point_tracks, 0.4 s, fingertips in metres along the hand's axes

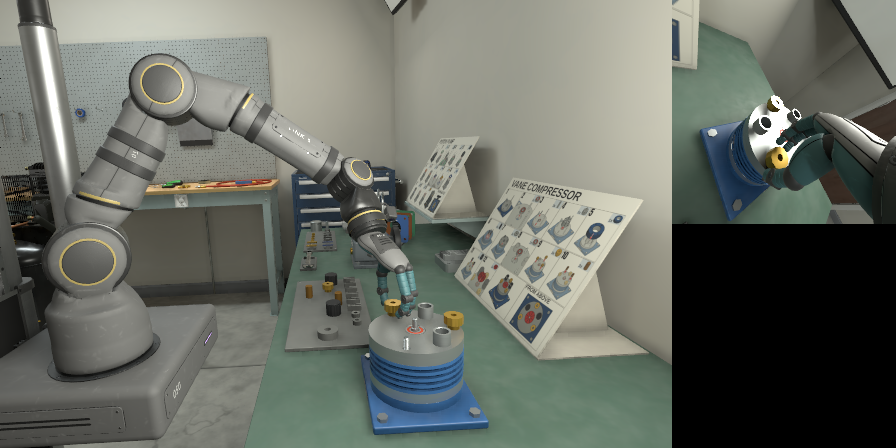R 91 126 616, 4 98 20, 46 16 -87, 35, tips 12 15 104, 20 63 106, 5 63 106. Base. Camera 368, -4 -98 -20
0: (392.4, 228.8, 0.592)
1: (383.1, 297.5, 0.640)
2: (403.9, 309.5, 0.592)
3 thumb: (0.012, 0.015, 0.104)
4 index: (0.020, 0.063, 0.106)
5 middle: (0.005, 0.063, 0.106)
base: (0.000, 0.000, 0.000)

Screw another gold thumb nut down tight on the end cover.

0: (390.9, 228.7, 0.592)
1: (373.8, 302.2, 0.622)
2: (409.6, 303.6, 0.612)
3 thumb: (0.013, 0.015, 0.104)
4 index: (0.021, 0.063, 0.106)
